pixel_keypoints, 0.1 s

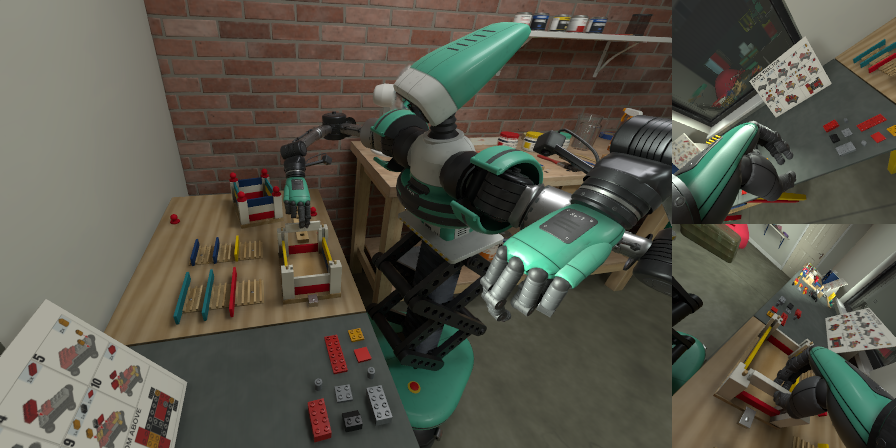R -100 -4 959, -3 89 46, 19 46 -87, 3, tips 15 38 124, 24 55 126, 7 56 125, -10 43 56, -22 42 51. L 215 98 388, -4 86 52, 93 -16 33, 16, tips 15 -31 124, 24 -62 125, 6 -62 125, -10 -40 66, -22 -39 60. Base. Camera 1385, 3 -86 -52

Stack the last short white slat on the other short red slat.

R466453515467505510467508518t502518493i498491496m499493497r500500500l500500500 L708492500683610502659623498t500500500i500501500m500500500r500500500l500500500
